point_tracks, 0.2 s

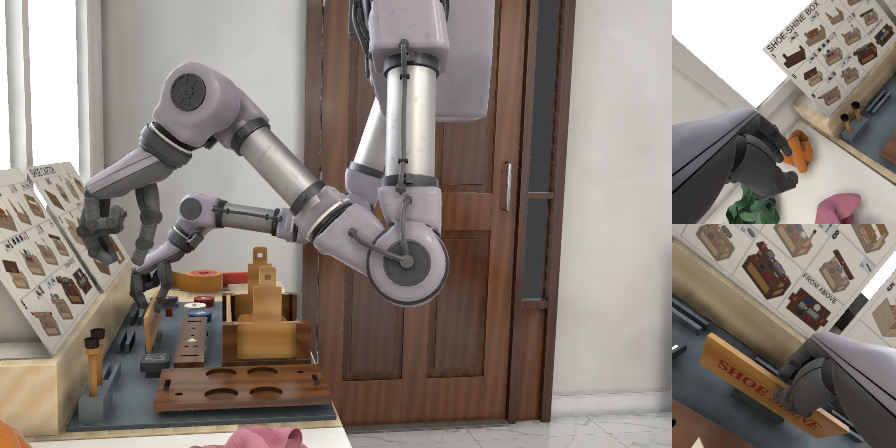R -381 171 1416, -2 99 11, -99 0 -16, 2, tips 15 38 124, 21 54 125, 5 54 125, -12 41 58, -27 38 54. L -268 38 864, -2 99 12, 99 4 -9, 21, tips 15 -29 124, 22 -65 125, 5 -65 125, -11 -40 66, -27 -38 59. Base. Camera 438, 2 -99 -12
0: (150.2, 248.2, 1.403)
1: (156.1, 305.5, 1.418)
2: (145.4, 305.7, 1.415)
3: (0.015, 0.038, 0.124)
4: (0.021, 0.054, 0.125)
5: (0.005, 0.054, 0.125)
6: (-0.012, 0.041, 0.058)
7: (-0.027, 0.038, 0.054)
10: (121.4, 157.3, 0.849)
11: (138.2, 253.5, 0.862)
12: (107.0, 252.2, 0.865)
13: (0.015, -0.029, 0.124)
14: (0.022, -0.065, 0.125)
15: (0.005, -0.065, 0.125)
16: (-0.011, -0.040, 0.066)
17: (-0.027, -0.038, 0.059)
base: (0.000, 0.000, 0.000)

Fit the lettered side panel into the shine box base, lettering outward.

0: (153.8, 227.2, 1.403)
1: (159.4, 284.7, 1.418)
2: (149.4, 284.8, 1.415)
3: (0.021, 0.076, 0.103)
4: (0.019, 0.032, 0.114)
5: (0.005, 0.036, 0.114)
6: (-0.011, 0.041, 0.057)
7: (-0.027, 0.039, 0.053)
10: (121.4, 157.3, 0.850)
11: (138.3, 253.5, 0.862)
12: (107.0, 252.2, 0.866)
